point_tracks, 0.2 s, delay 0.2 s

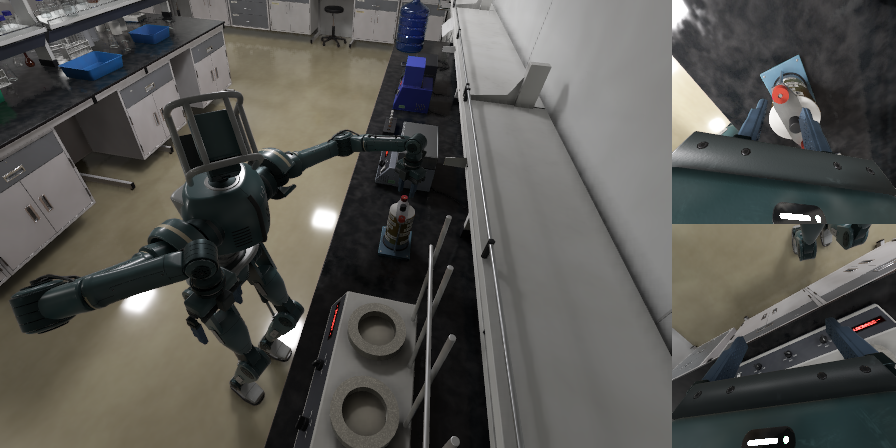R -268 219 812, -4 73 69, 46 -59 66, 110. L 273 -127 1353, -3 73 68, 63 54 -55, 46. Base. Camera 1070, 4 -73 -69
0: (209.5, 285.9, 0.730)
1: (200.3, 339.5, 0.769)
2: (238.2, 296.4, 0.855)
10: (410.6, 164.5, 1.271)
11: (411.5, 194.7, 1.335)
12: (399.0, 186.5, 1.372)
base: (0.000, 0.000, 0.000)

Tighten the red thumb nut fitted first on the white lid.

0: (209.6, 286.0, 0.730)
1: (200.3, 339.5, 0.769)
2: (238.3, 296.5, 0.855)
10: (410.4, 170.9, 1.225)
11: (412.8, 200.6, 1.295)
12: (397.0, 194.2, 1.320)
